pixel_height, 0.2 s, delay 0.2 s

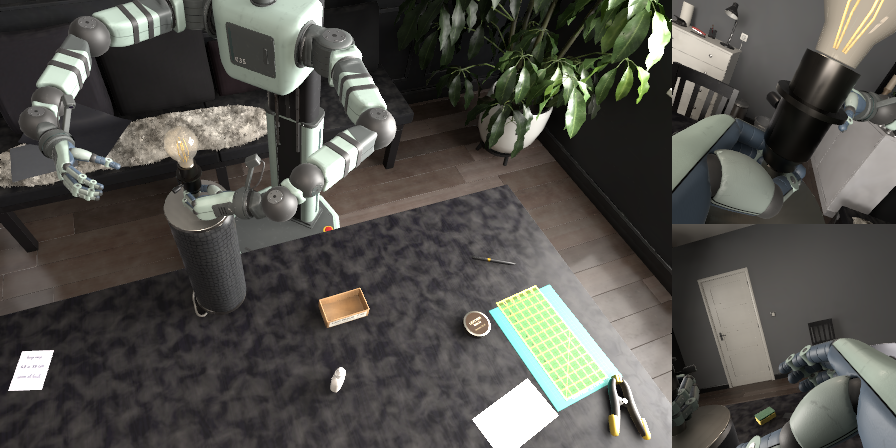R -416 720 620, 93 35 -15, -5 -26 -96, 70, tips 13 -2 105, 18 80 106, 3 80 105, -11 81 102. L -253 749 624, -66 25 71, 73 -1 69, 0, tips 13 -40 100, 19 -42 103, 4 -38 100, -9 -36 47. Camera 1200, 5 81 59, 100 -7 0

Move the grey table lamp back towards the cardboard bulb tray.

R106174481500500500501t500499500i500500500m500500500r500500500 L189179475497500501500t509463467i495522486m499515489r500500500
